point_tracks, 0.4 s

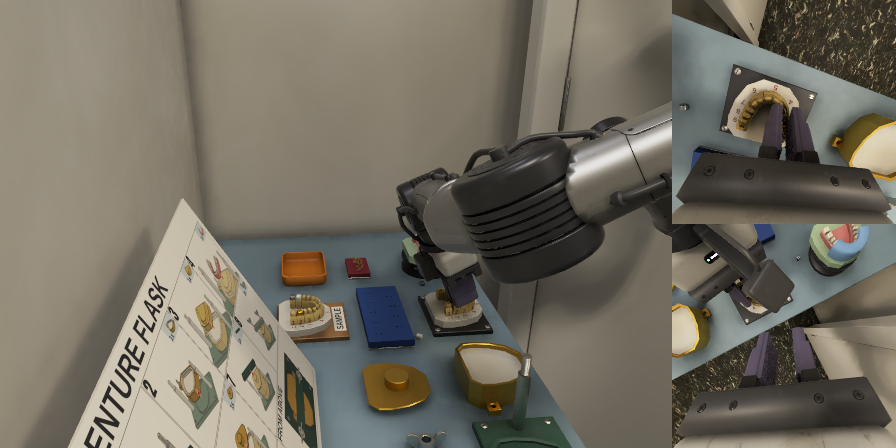R 295 17 873, -51 66 55, 23 -51 83, 22. L 195 107 885, 37 82 44, 24 37 -89, 9. Base. Camera 501, -1 -92 -39
0: (587.4, 178.7, 0.806)
1: (528.8, 241.3, 0.855)
2: (527.6, 226.8, 0.890)
10: (438.5, 229.0, 0.832)
11: (465.2, 296.4, 0.872)
12: (457.0, 287.4, 0.898)
base: (0.000, 0.000, 0.000)

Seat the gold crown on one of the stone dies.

0: (587.8, 178.6, 0.807)
1: (529.3, 241.2, 0.856)
2: (528.0, 226.6, 0.891)
10: (441.4, 230.0, 0.832)
11: (467.7, 296.8, 0.874)
12: (460.2, 288.6, 0.897)
